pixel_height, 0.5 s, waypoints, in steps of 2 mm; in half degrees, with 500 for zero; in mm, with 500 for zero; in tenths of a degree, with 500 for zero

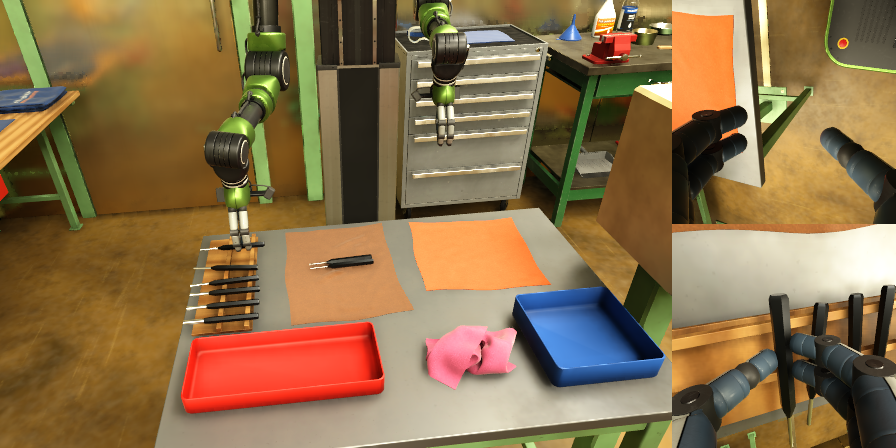R -239 650 944, 3 96 -29, 9 -29 -95, 8, tips 0 -13 145, 12 12 147, -12 12 147. L 266 542 1250, 0 95 -32, 3 32 95, 55, tips 0 37 146, 12 -36 147, -12 -36 147. Base. Camera 1560, -2 54 84, 100 4 0

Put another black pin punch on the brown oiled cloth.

R329239453500497500492t500516493i500487495m500486494 L442137509500500500501t500500500i500500500m500500500
